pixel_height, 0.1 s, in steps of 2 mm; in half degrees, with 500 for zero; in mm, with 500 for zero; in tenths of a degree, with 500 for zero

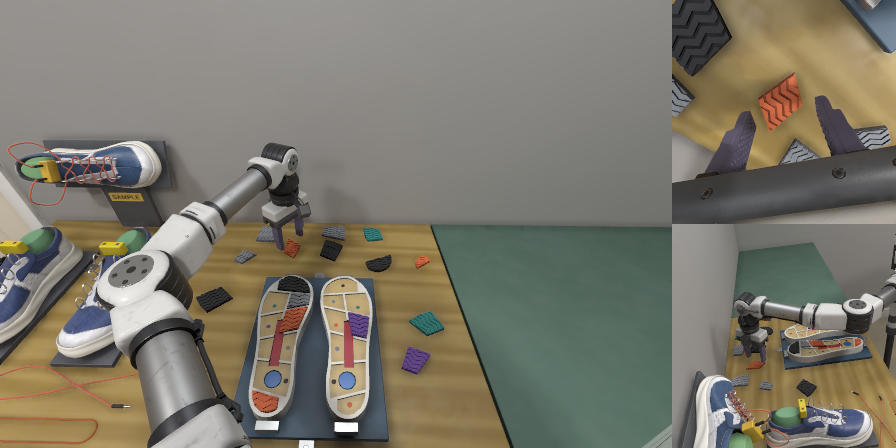R -121 519 595, 0 100 -1, -62 0 -78, 59. Base. Camera 1367, 0 62 78, 100 0 0

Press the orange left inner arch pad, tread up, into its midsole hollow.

R289240417501497501500 B500500500
